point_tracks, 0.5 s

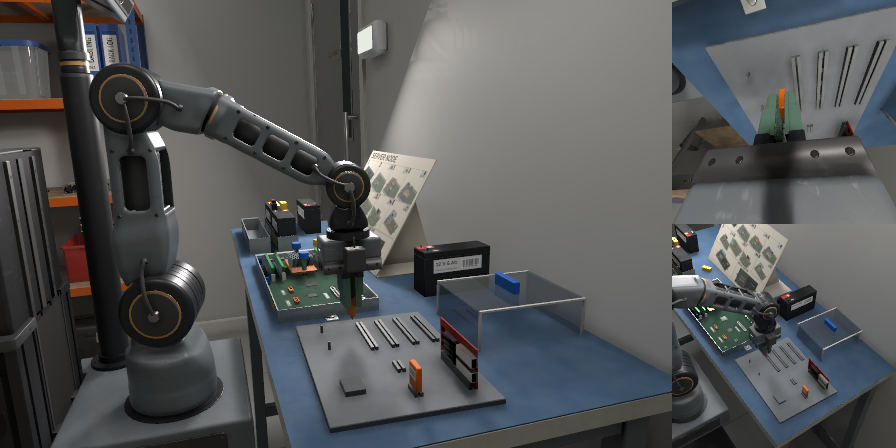R 24 121 804, 4 98 20, 97 -9 21, 7. Base. Camera 362, -3 -98 -21
0: (346.8, 225.2, 0.780)
1: (341.7, 297.1, 0.801)
2: (357.3, 295.2, 0.806)
base: (0.000, 0.000, 0.000)

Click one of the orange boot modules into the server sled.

0: (312.8, 212.9, 0.884)
1: (310.5, 276.4, 0.907)
2: (321.0, 275.2, 0.911)
